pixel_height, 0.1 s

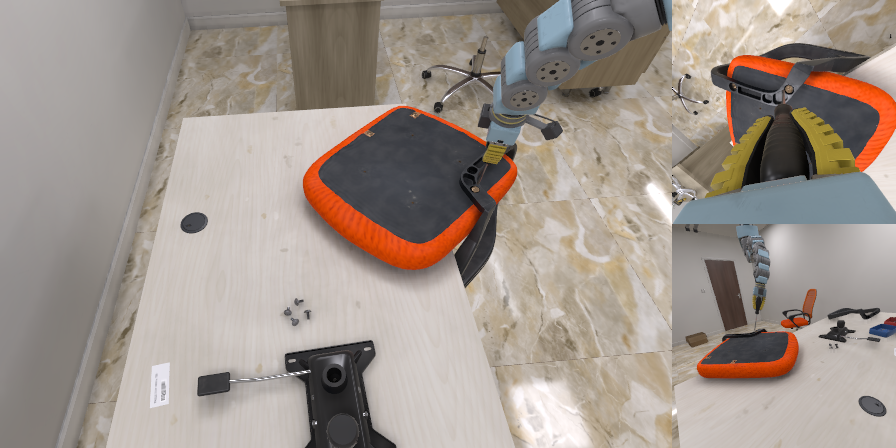R 324 604 679, 10 95 28, -30 30 -91, 17. Base. Camera 854, -1 78 63, 100 2 0

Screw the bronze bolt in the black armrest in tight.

R490150252500500500487 B500500500
